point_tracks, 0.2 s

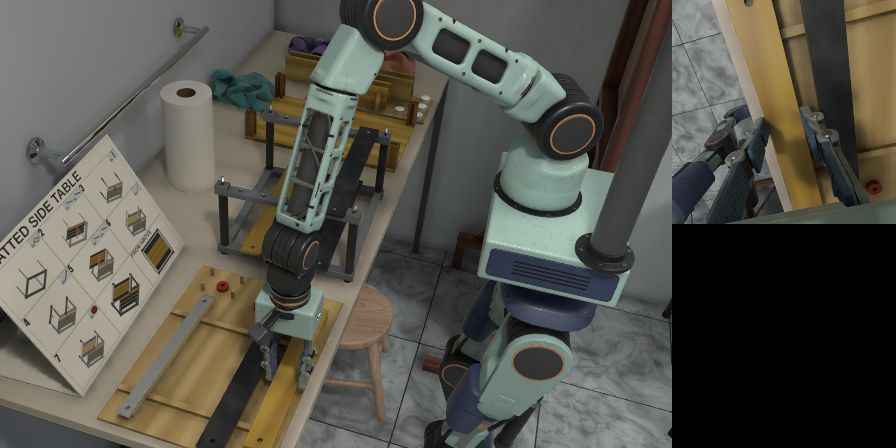R -83 250 1264, -6 77 63, -96 -22 17, 43. Camera 1049, 7 -77 -63
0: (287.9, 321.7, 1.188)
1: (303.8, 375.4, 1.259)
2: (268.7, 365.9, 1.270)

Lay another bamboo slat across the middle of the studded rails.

0: (288.0, 319.5, 1.185)
1: (302.4, 373.1, 1.256)
2: (270.3, 364.4, 1.266)
